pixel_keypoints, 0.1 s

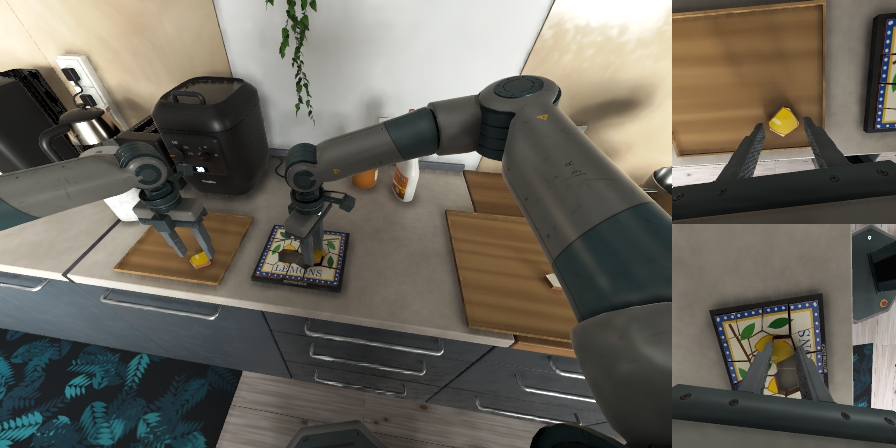R -57 75 666, 0 69 72, -43 65 -62, 37. L -358 71 669, 0 69 72, 100 6 -5, 63. Base. Head -6 46. Camera 583, 0 -69 -72

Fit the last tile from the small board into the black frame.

R474495502479539485475548519 L341492506 B500500500 E501500
